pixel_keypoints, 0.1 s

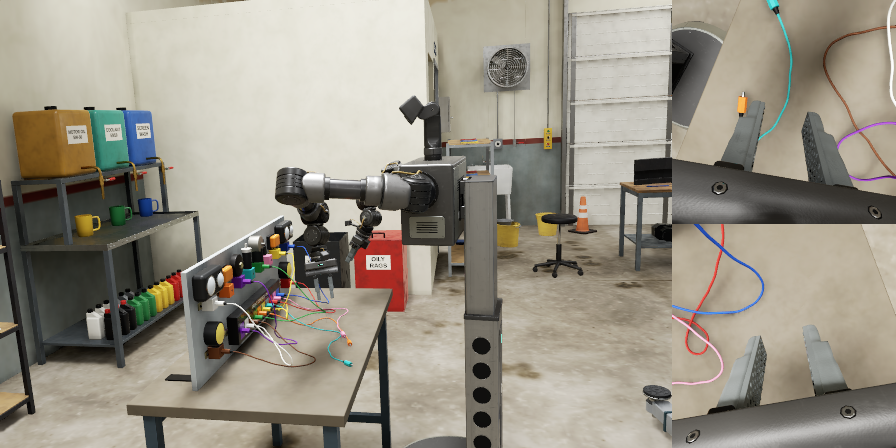R 60 151 2574, -43 85 31, 32 -18 93, 33. L -36 245 2012, 15 98 -9, -99 15 -1, 33. Base. Camera 1584, -5 -98 -17

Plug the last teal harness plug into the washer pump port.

R525516500511552500514548500 L482576481484630471499625479 B500500500
